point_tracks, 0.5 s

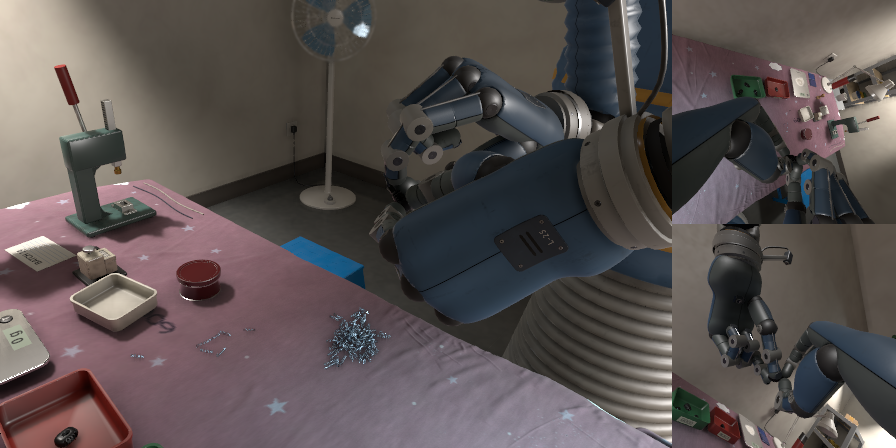R 58 -46 566, -86 51 7, -39 -55 -74, 0, tips 30 58 176, 33 88 178, 11 71 104, -19 68 93. L 76 -16 537, -16 -14 98, 76 -65 3, 0, tips 27 -59 197, 30 -89 200, 11 -72 101, -19 -69 90. Camera 530, 3 -89 -45
0: (483.4, 124.1, 0.558)
1: (390.4, 186.8, 0.574)
2: (384.7, 175.6, 0.559)
3: (0.030, 0.058, 0.176)
4: (0.033, 0.088, 0.178)
5: (0.011, 0.071, 0.104)
6: (-0.019, 0.068, 0.093)
10: (452.5, 224.8, 0.420)
11: (415.5, 201.8, 0.537)
12: (401.1, 214.3, 0.537)
13: (0.027, -0.059, 0.197)
14: (0.030, -0.089, 0.200)
15: (0.011, -0.072, 0.101)
16: (-0.019, -0.069, 0.090)

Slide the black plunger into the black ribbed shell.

0: (477.2, 118.8, 0.563)
1: (385.3, 181.0, 0.579)
2: (379.5, 169.8, 0.565)
3: (0.031, 0.060, 0.176)
4: (0.034, 0.086, 0.177)
5: (0.011, 0.070, 0.110)
6: (-0.018, 0.067, 0.097)
10: (452.7, 225.3, 0.419)
11: (415.7, 202.3, 0.537)
12: (401.2, 214.8, 0.536)
13: (0.030, -0.079, 0.191)
14: (0.033, -0.067, 0.192)
